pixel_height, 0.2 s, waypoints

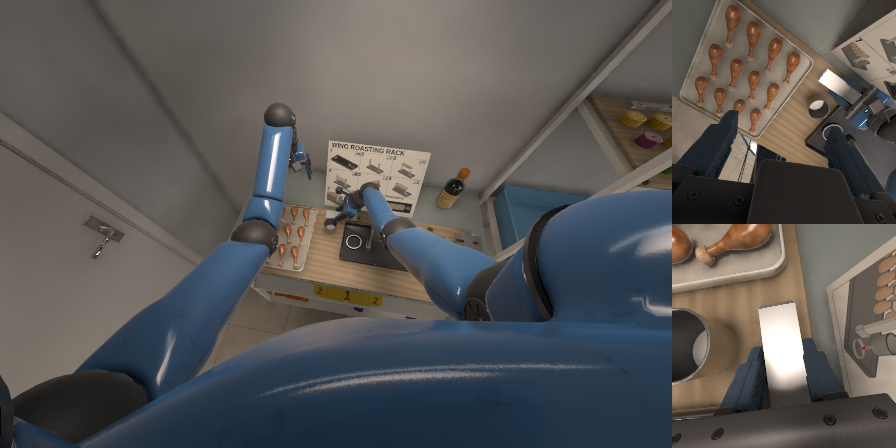R 11 874 556, -54 84 8, 14 0 99, 39. L -144 588 524, 0 100 0, 97 0 24, 94. Base. Head -14 60. Camera 904, 0 87 50, 100 0 0

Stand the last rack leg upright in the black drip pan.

R337212045500501501461 L293177316 B500500500
